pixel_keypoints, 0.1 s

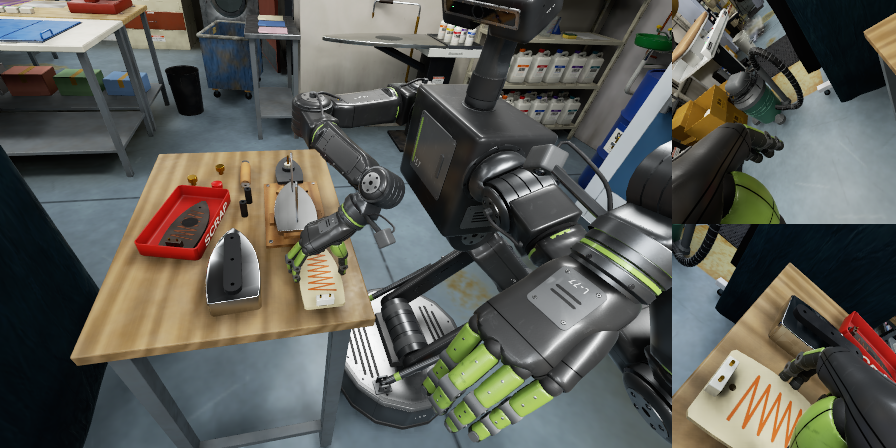R -36 99 672, -9 76 65, -98 5 -19, 78, tips 15 -2 124, 24 92 125, 6 91 125, -10 42 56, -22 42 51. L 144 141 324, -7 76 65, 89 -24 38, 96, tips 15 12 123, 21 -106 124, 4 -106 125, -13 -107 122, -28 -104 102. Base. Camera 1406, 6 -76 -65

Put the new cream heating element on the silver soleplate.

R486480457503548460461553463t502538498i498480500m500484498r500500500l501499501 L700597500 B500500500
